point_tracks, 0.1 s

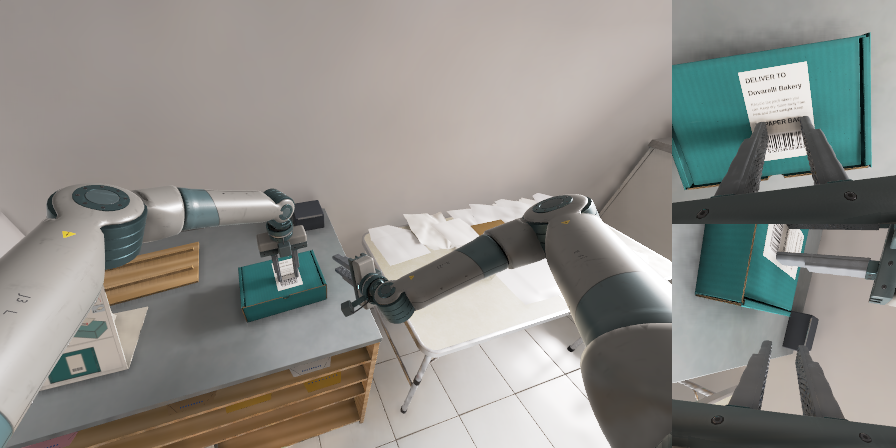R 9 119 791, -45 -18 88, -20 -94 -29, 30. L -148 156 816, -1 78 63, 94 -21 26, 40. Base. Camera 718, 0 -78 -63
0: (359.1, 277.2, 0.686)
1: (339.5, 270.2, 0.798)
2: (336.3, 255.2, 0.784)
10: (282.2, 245.4, 0.741)
11: (296.4, 271.0, 0.824)
12: (277.1, 276.0, 0.809)
base: (0.000, 0.000, 0.000)

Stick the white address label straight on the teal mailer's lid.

0: (370.7, 266.3, 0.707)
1: (350.0, 261.0, 0.820)
2: (347.1, 246.3, 0.805)
10: (282.2, 244.5, 0.738)
11: (296.6, 270.6, 0.821)
12: (277.1, 275.6, 0.805)
